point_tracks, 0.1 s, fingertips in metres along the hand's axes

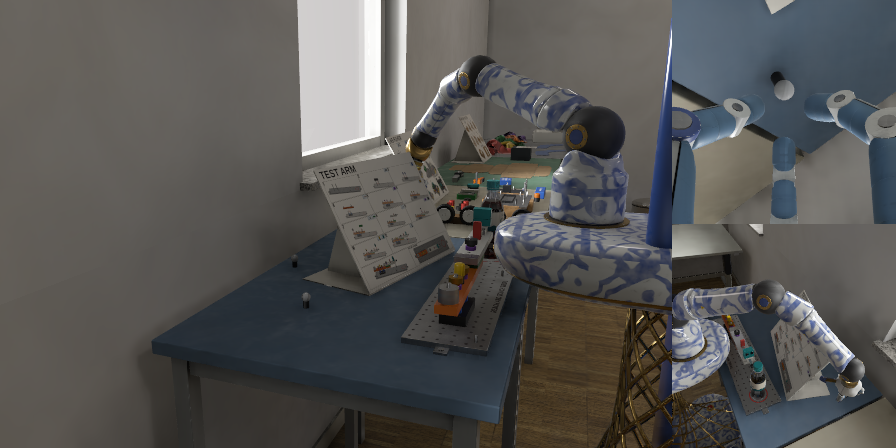R 163 -33 1703, -38 90 23, -92 -38 -5, 32, tips 0 -24 146, 21 12 146, -21 12 146. Base. Camera 445, -2 -97 -24
0: (405.3, 175.6, 1.675)
1: (397.1, 215.4, 1.705)
2: (381.1, 208.8, 1.702)
3 thumb: (0.000, -0.024, 0.146)
4 index: (0.021, 0.012, 0.146)
5 middle: (-0.021, 0.012, 0.146)
base: (0.000, 0.000, 0.000)

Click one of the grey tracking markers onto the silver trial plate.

0: (402.3, 182.5, 1.679)
1: (394.2, 222.1, 1.709)
2: (378.1, 215.5, 1.706)
4 index: (0.022, 0.013, 0.146)
